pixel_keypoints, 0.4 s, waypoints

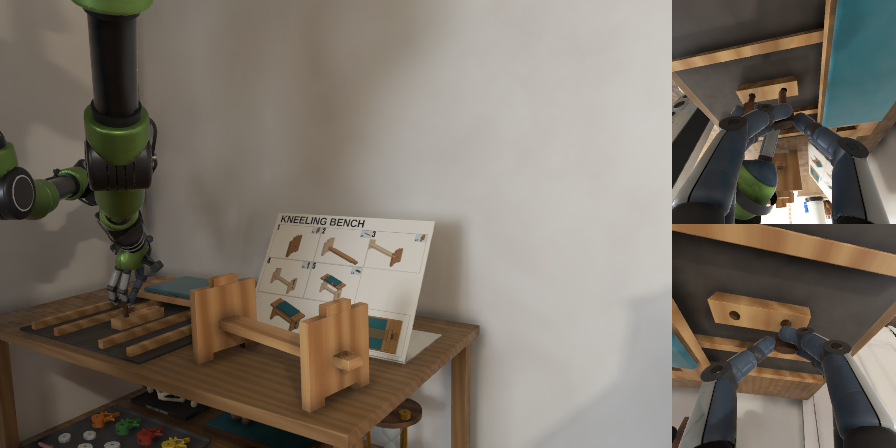R -505 179 1368, -24 93 30, -32 21 -92, 12, tips 0 -18 145, 12 3 145, -12 19 147. L -514 88 1444, 28 96 -4, 73 -19 65, 10, tips 0 18 145, 12 0 144, -12 -17 147. Base. Camera 1169, -2 -99 -14

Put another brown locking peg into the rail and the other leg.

R297528497294594493288597501t500506498i500499499m500490497 L280482510296547508289550513t500495498i500501499m500508498 B500500500
